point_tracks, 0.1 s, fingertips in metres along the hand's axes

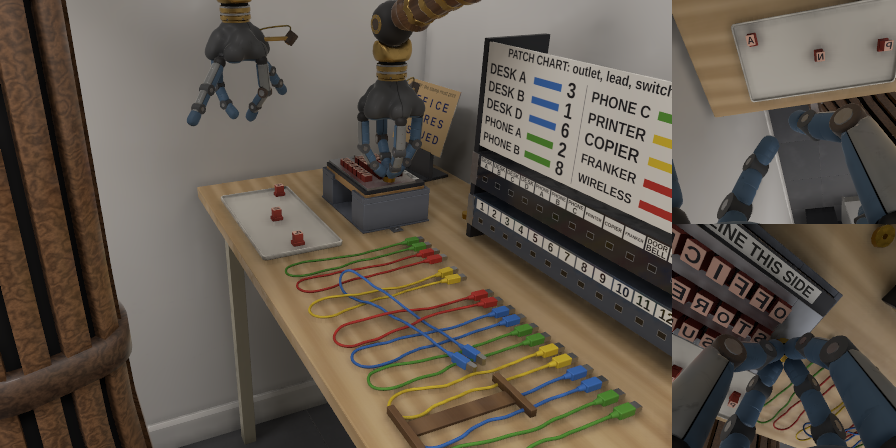R 110 -115 1265, 1 93 38, 25 36 -90, 7, tips 0 -13 178, 14 0 179, 0 14 179, -15 0 178. L -195 -233 1285, 1 91 42, 86 21 -46, 22, tips 0 21 179, 146 0 158, 0 -21 179, -146 0 157. Camera 550, 0 -91 -42
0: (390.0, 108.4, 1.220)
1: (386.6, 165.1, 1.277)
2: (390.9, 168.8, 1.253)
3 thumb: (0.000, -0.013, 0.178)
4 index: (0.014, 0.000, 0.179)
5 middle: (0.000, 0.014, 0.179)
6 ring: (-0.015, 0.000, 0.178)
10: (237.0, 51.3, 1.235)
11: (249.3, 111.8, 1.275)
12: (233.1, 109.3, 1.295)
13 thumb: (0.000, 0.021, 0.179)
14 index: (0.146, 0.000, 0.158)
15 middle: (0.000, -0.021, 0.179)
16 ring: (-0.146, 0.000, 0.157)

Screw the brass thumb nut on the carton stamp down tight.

0: (389.9, 109.6, 1.220)
1: (387.1, 166.6, 1.275)
2: (389.5, 169.4, 1.256)
3 thumb: (0.000, -0.011, 0.177)
4 index: (0.009, 0.000, 0.176)
5 middle: (0.000, 0.009, 0.176)
6 ring: (-0.011, 0.000, 0.176)
10: (237.0, 51.3, 1.235)
11: (249.2, 111.7, 1.275)
12: (233.2, 109.2, 1.295)
13 thumb: (0.000, 0.020, 0.178)
14 index: (0.145, 0.000, 0.158)
16 ring: (-0.145, 0.000, 0.158)
